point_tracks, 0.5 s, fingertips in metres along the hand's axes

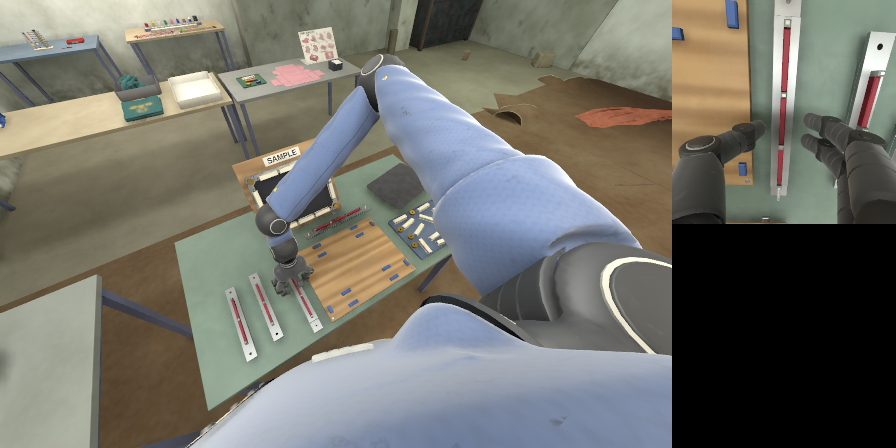R -155 225 848, -2 61 79, -86 39 -33, 47, tips 0 -35 176, 15 34 178, -15 34 178. Base. Camera 875, 0 -60 -80
0: (289.7, 268.1, 0.753)
1: (302.0, 278.3, 0.859)
2: (285.8, 286.6, 0.837)
3 thumb: (0.000, -0.035, 0.176)
4 index: (0.015, 0.034, 0.178)
5 middle: (-0.015, 0.034, 0.178)
base: (0.000, 0.000, 0.000)

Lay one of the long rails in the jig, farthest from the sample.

0: (292.0, 271.9, 0.783)
1: (303.6, 281.2, 0.889)
2: (288.0, 289.7, 0.866)
3 thumb: (0.000, -0.035, 0.177)
